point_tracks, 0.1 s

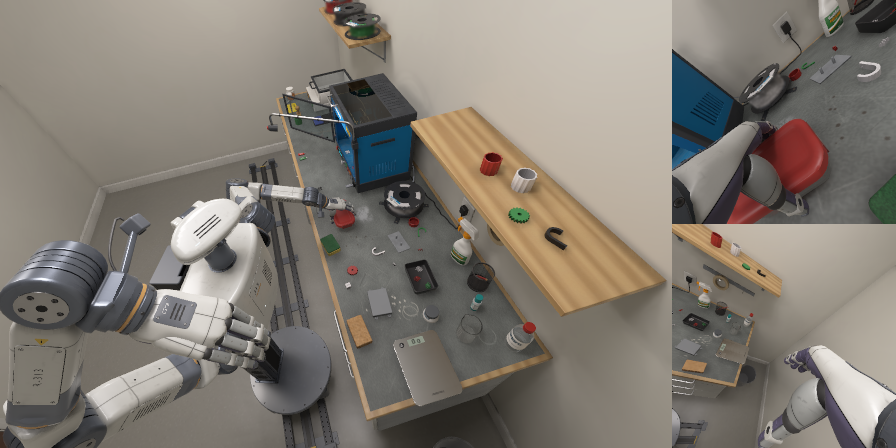R -168 173 469, 11 64 77, 99 -2 -12, 96, tips 15 -12 123, 21 106 124, 4 106 125, -13 107 122, -28 104 102. L 30 -31 1502, 22 60 77, -94 34 0, 96, tips 17 4 125, 21 -111 120, 4 -102 126, -13 -107 121, -28 -107 101. Base. Camera 1176, -11 -64 -76
0: (189.0, 301.0, 0.377)
1: (190.7, 334.4, 0.476)
2: (262.3, 336.1, 0.462)
3: (0.015, -0.012, 0.123)
4: (0.021, 0.106, 0.124)
5: (0.004, 0.106, 0.125)
6: (-0.013, 0.107, 0.122)
7: (-0.028, 0.104, 0.102)
10: (335.8, 200.9, 1.410)
11: (330.0, 220.8, 1.502)
12: (352.1, 212.8, 1.502)
13: (0.017, 0.004, 0.125)
14: (0.021, -0.111, 0.120)
15: (0.004, -0.102, 0.126)
16: (-0.013, -0.107, 0.121)
17: (-0.028, -0.107, 0.101)
base: (0.000, 0.000, 0.000)

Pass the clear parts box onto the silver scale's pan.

0: (189.1, 300.8, 0.377)
1: (190.7, 334.2, 0.476)
2: (262.3, 335.9, 0.462)
10: (335.8, 201.0, 1.410)
11: (331.3, 220.4, 1.503)
12: (350.6, 213.4, 1.503)
13: (0.014, -0.020, 0.127)
14: (0.021, -0.099, 0.123)
15: (0.004, -0.091, 0.126)
16: (-0.012, -0.101, 0.123)
17: (-0.028, -0.102, 0.104)
